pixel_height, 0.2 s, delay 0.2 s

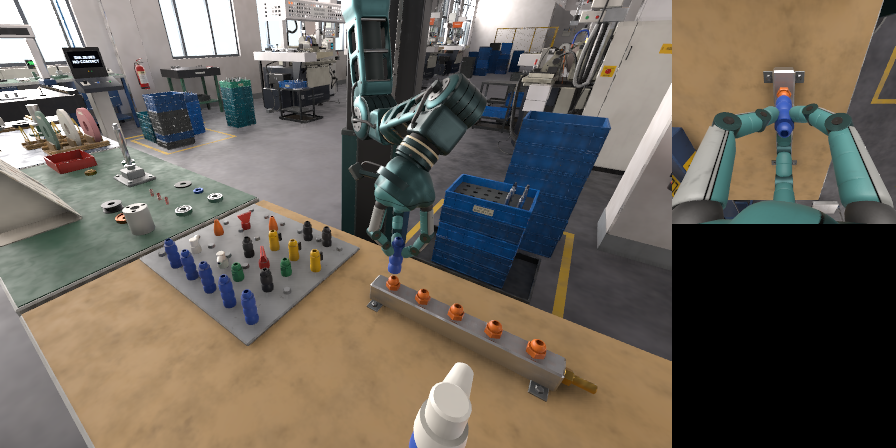R 106 311 433, 0 100 0, 92 0 39, 15, tips 0 -15 152, 14 8 152, -15 8 152. Base. Camera 438, 0 52 85, 100 1 0

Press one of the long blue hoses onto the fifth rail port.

R395256105500500497498t499525484i470486479m530481476
